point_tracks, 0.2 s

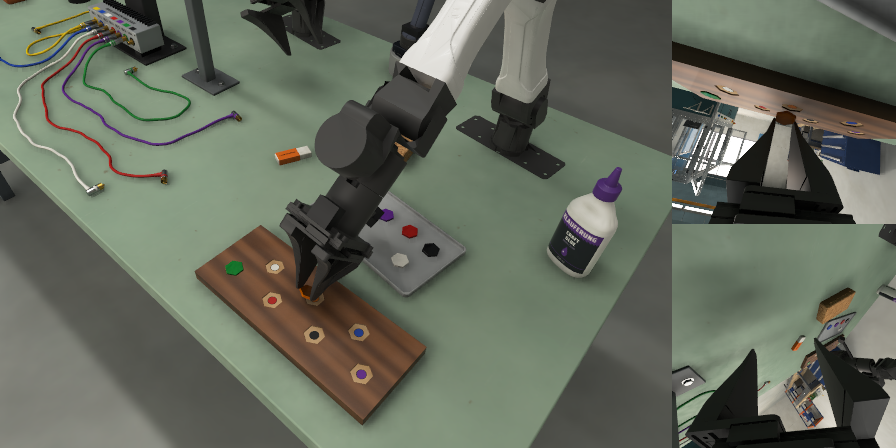R -64 -350 952, 19 98 12, 82 -9 -57, 75. L -33 80 621, -56 82 12, 73 56 -40, 22. Camera 545, 2 -69 -72
0: (290.0, -21.1, 0.937)
1: (283.7, 49.8, 0.979)
2: (321.9, 35.4, 0.925)
10: (362.6, 207.8, 0.607)
11: (321.0, 296.0, 0.613)
12: (297.6, 275.9, 0.629)

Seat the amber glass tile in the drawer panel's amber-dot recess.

0: (290.1, -21.1, 0.937)
1: (283.7, 49.9, 0.979)
2: (321.9, 35.4, 0.925)
10: (362.2, 208.4, 0.607)
11: (319.6, 295.7, 0.614)
12: (298.3, 277.4, 0.629)
